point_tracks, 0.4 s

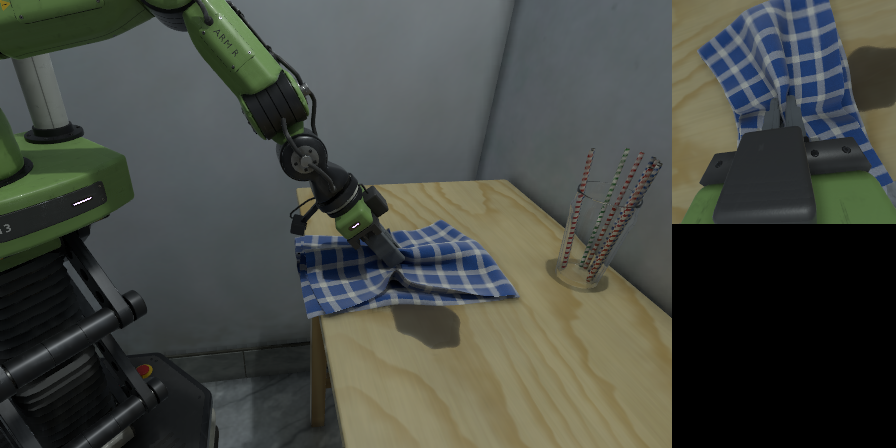R 91 49 681, 62 65 43, 5 52 -86, 10. Camera 1171, 3 -86 -51
0: (345.8, 202.9, 0.629)
1: (390.0, 248.0, 0.694)
2: (393.0, 258.8, 0.668)

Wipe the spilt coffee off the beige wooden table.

0: (339.6, 237.5, 0.552)
1: (389.6, 286.5, 0.614)
2: (392.4, 298.3, 0.592)
